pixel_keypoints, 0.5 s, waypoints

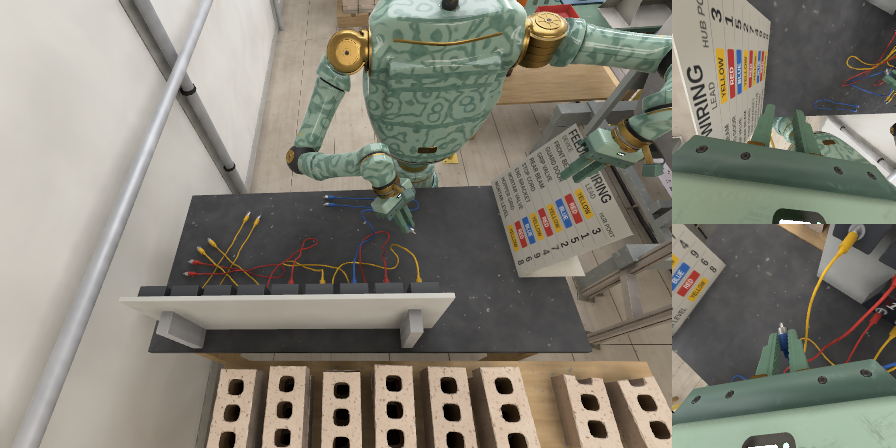R 192 5 876, 47 73 50, -66 67 -34, 13. L 569 -117 784, -27 47 84, -96 -19 -20, 26. Base. Camera 969, -7 -51 -86

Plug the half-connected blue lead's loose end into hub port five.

R483459479498519467491523477 L784375500726423500742429500 B500500500
